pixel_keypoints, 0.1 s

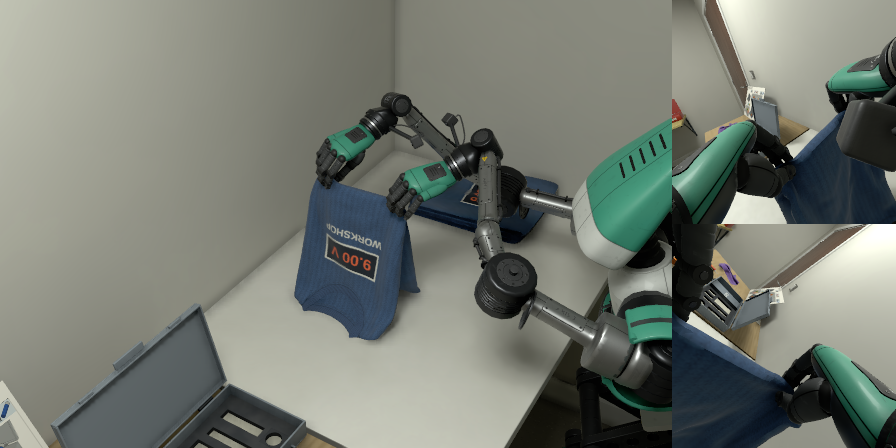R -7 -90 1801, -42 76 49, -65 13 -75, 2, tips 14 43 122, 16 60 125, 3 59 125, -13 54 122, -28 55 109. L 129 -43 1728, -47 61 64, 78 -6 62, 0, tips 19 -43 123, 21 -59 127, 4 -56 125, -12 -51 120, -28 -51 109. Base. Camera 1255, -4 -82 -57

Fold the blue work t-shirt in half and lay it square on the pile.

R518361494497427493492427496t507532482i503478491m502490495r500499500l500500500 L590401494562457494555458494t502468481i498524489m500511494r500501500l500500500 B500500500
